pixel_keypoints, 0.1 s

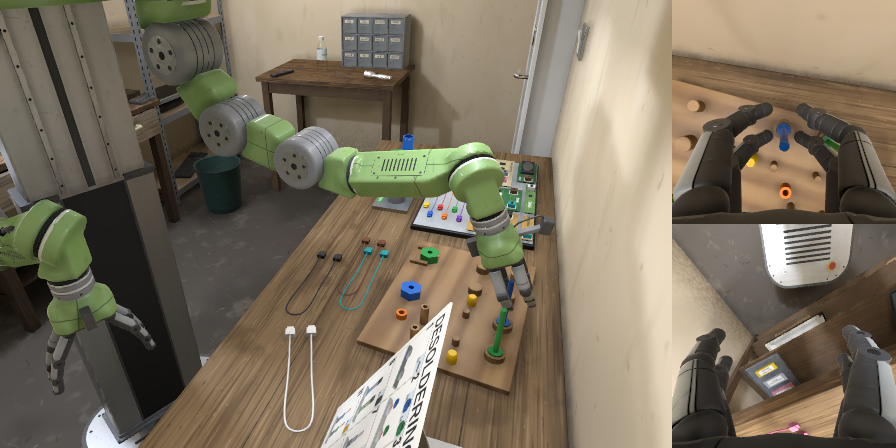R -398 228 783, 3 86 51, 78 -34 53, 126, tips 18 -74 147, 18 74 147, -18 74 147, -18 -74 147. L 323 125 816, 43 82 38, -22 51 -83, 26, tips 19 21 147, 18 -21 147, -18 -21 147, -18 21 146. Base. Camera 1427, -3 -86 -51

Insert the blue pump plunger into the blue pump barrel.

R246617500 L656543519678632521675610514t500500500i500500499m500500499r500500500 B500500500
